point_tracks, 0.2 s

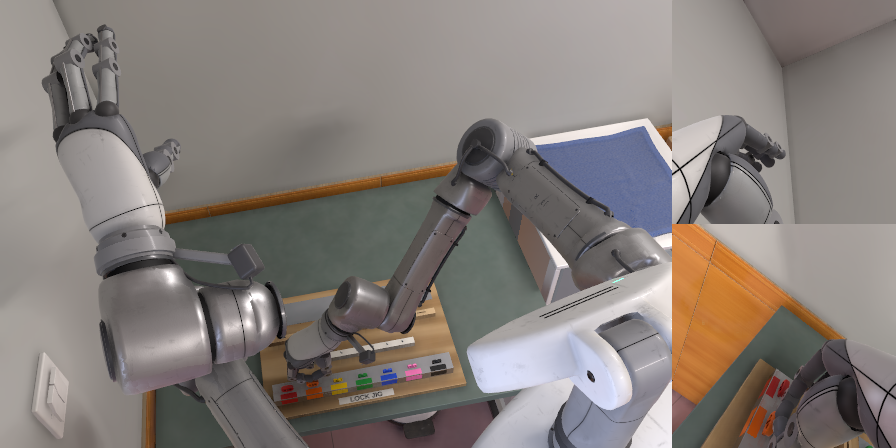R -46 299 1298, 8 65 76, -98 17 -5, 0, tips 19 44 122, 21 56 123, 7 47 74, -10 43 66. L -184 -118 622, -3 -64 77, 44 68 58, 104, tips 9 10 133, 25 -112 135, 6 -113 135, -11 -113 131. Base. Camera 1235, -8 -65 -76
0: (304.4, 344.9, 1.207)
1: (316.3, 375.2, 1.298)
2: (306.2, 377.1, 1.297)
3: (0.019, 0.044, 0.122)
4: (0.021, 0.056, 0.123)
5: (0.007, 0.047, 0.074)
6: (-0.010, 0.043, 0.066)
10: (108.3, 171.4, 0.530)
11: (176.8, 146.5, 0.658)
12: (95.4, 41.3, 0.586)
13: (0.009, 0.010, 0.133)
14: (0.025, -0.112, 0.135)
15: (0.006, -0.113, 0.135)
16: (-0.011, -0.113, 0.131)
base: (0.000, 0.000, 0.000)

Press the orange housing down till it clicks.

0: (304.6, 346.5, 1.209)
1: (316.6, 376.6, 1.301)
2: (306.4, 378.6, 1.300)
3: (0.019, 0.045, 0.121)
4: (0.020, 0.055, 0.122)
5: (0.007, 0.047, 0.072)
6: (-0.010, 0.043, 0.064)
10: (108.2, 171.4, 0.530)
11: (176.7, 146.6, 0.658)
12: (95.4, 41.4, 0.586)
